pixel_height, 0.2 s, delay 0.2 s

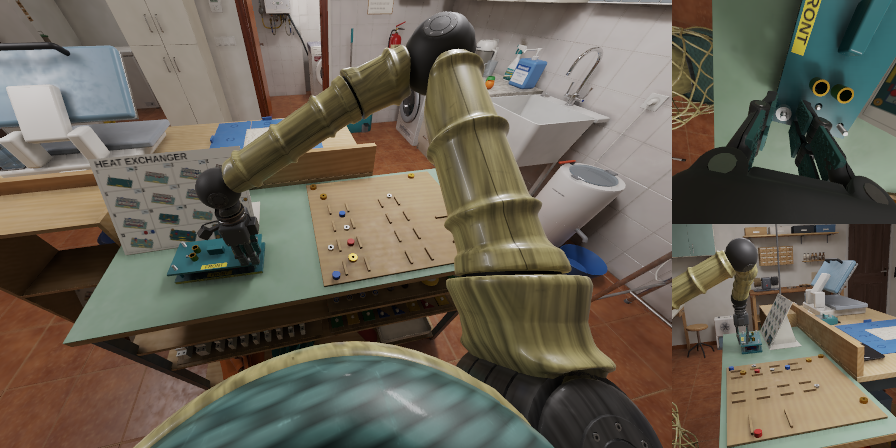R -245 517 384, 1 100 0, -15 0 99, 27. Base. Head -19 46. Camera 597, 0 72 70, 100 0 0

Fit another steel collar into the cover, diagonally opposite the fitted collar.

R264236118500506500500 B500500500
